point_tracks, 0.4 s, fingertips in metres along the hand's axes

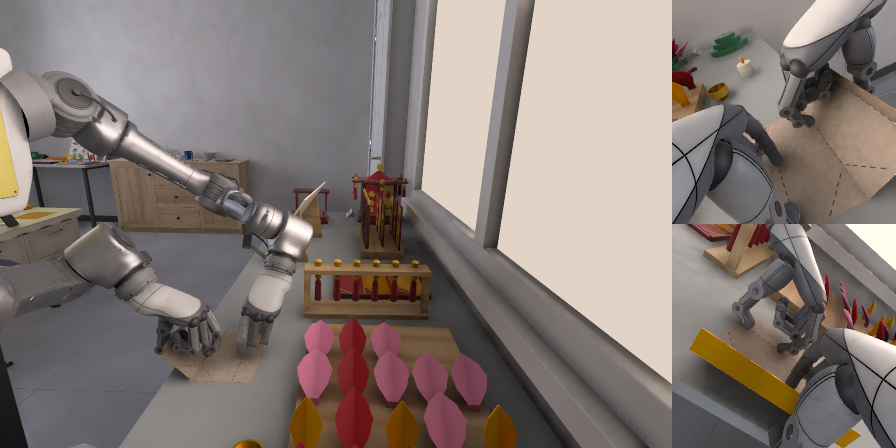R -261 236 623, 3 96 26, 100 -2 -6, 27, tips 15 21 122, 17 81 124, 7 47 80, -11 44 72. L -174 232 675, -29 92 26, 5 -26 97, 27, tips 15 -21 122, 17 -80 123, 7 -47 80, -11 -43 71. Base. Camera 412, 2 -96 -27
0: (180.7, 293.0, 0.592)
1: (178.2, 353.4, 0.624)
2: (203.2, 353.5, 0.622)
3 thumb: (0.015, 0.021, 0.122)
4 index: (0.017, 0.081, 0.124)
5 middle: (0.007, 0.047, 0.080)
6 ring: (-0.011, 0.044, 0.072)
10: (260.4, 288.1, 0.644)
11: (249.5, 334.7, 0.698)
12: (242.4, 348.7, 0.653)
13 thumb: (0.015, -0.021, 0.122)
14 index: (0.017, -0.080, 0.123)
15 middle: (0.007, -0.047, 0.080)
16 ring: (-0.011, -0.043, 0.071)
base: (0.000, 0.000, 0.000)

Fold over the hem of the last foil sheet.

0: (162.6, 299.9, 0.574)
1: (156.0, 360.7, 0.606)
2: (181.9, 362.5, 0.605)
3 thumb: (0.015, 0.021, 0.123)
4 index: (0.017, 0.082, 0.124)
6 ring: (-0.011, 0.044, 0.071)
10: (260.3, 289.5, 0.645)
11: (249.2, 335.9, 0.699)
12: (242.2, 349.9, 0.654)
14 index: (0.016, -0.081, 0.124)
15 middle: (0.007, -0.047, 0.081)
16 ring: (-0.011, -0.043, 0.072)
